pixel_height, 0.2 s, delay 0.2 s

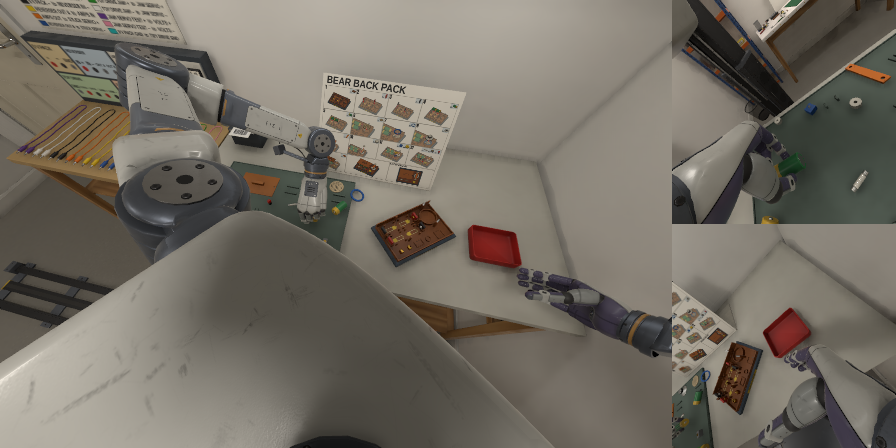R 418 486 127, -83 41 38, 56 60 57, 96, tips 15 -12 123, 21 106 124, 4 106 125, -13 107 122, -28 104 102. L -80 582 359, 0 100 2, 19 -2 98, 10, tips 15 -28 124, 17 -62 125, 6 -44 64, -9 -41 57, -21 -41 52. Base. Head 47 60. Camera 632, 0 87 49, 100 0 0

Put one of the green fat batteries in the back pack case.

R528283146t500500500i500500500r500500500l500500500 L340215069517472499490t502482494i502517493m500499498r499499499l500500500 B500500500
